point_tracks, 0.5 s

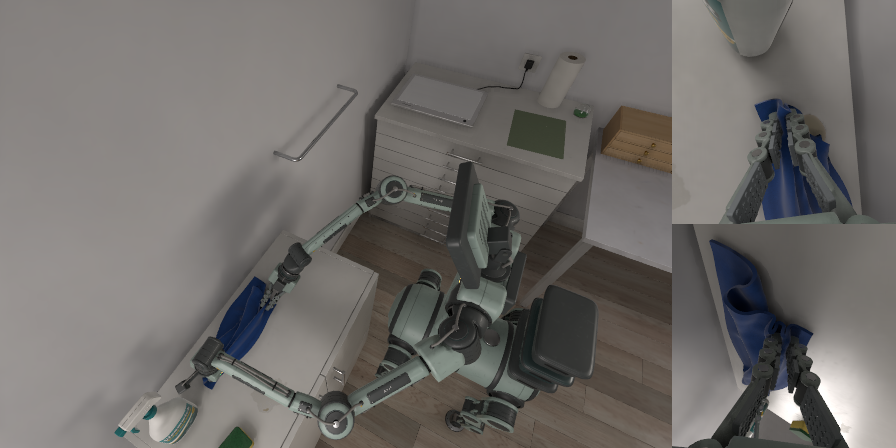R -231 267 1145, -50 71 50, 83 56 3, 7. L -379 450 1014, -28 56 78, -85 -52 7, 7. Camera 1901, -1 -60 -80
0: (281.4, 280.0, 1.085)
1: (263.0, 300.0, 1.144)
2: (269.7, 304.5, 1.145)
10: (207.8, 364.4, 0.921)
11: (204.5, 371.3, 1.015)
12: (212.0, 376.3, 1.013)

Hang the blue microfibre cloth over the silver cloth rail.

0: (269.9, 275.1, 1.102)
1: (250.3, 293.7, 1.159)
2: (256.2, 297.8, 1.162)
10: (195.6, 354.8, 0.943)
11: (190.0, 361.5, 1.034)
12: (196.9, 366.2, 1.035)
